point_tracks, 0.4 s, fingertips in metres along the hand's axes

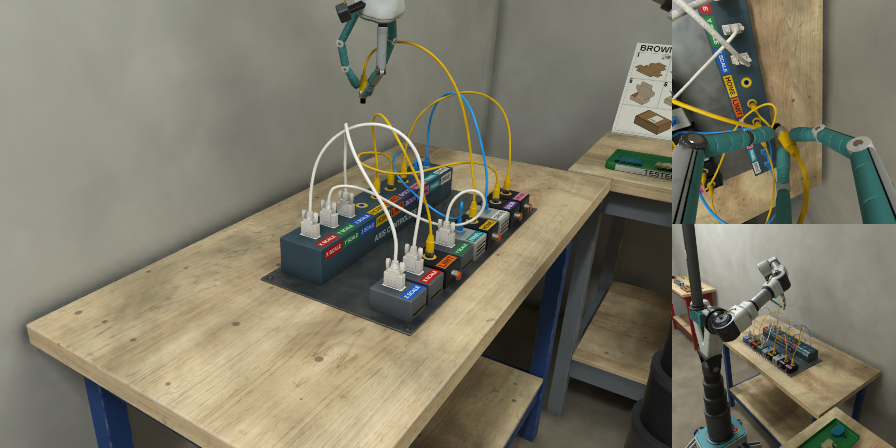R 52 -253 1088, -10 63 77, -22 -77 60, 17, tips 0 -19 200, 12 6 201, -11 6 202. Base. Camera 532, 0 -91 -41
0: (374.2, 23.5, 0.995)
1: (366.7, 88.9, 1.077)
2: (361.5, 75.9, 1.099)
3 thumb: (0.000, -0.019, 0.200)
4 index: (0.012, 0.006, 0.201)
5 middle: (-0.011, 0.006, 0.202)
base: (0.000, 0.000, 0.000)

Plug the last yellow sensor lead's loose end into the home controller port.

0: (373.9, 51.0, 1.010)
1: (365.1, 109.3, 1.099)
2: (362.1, 101.4, 1.111)
3 thumb: (0.000, -0.019, 0.199)
4 index: (0.003, 0.006, 0.199)
5 middle: (-0.002, 0.005, 0.199)
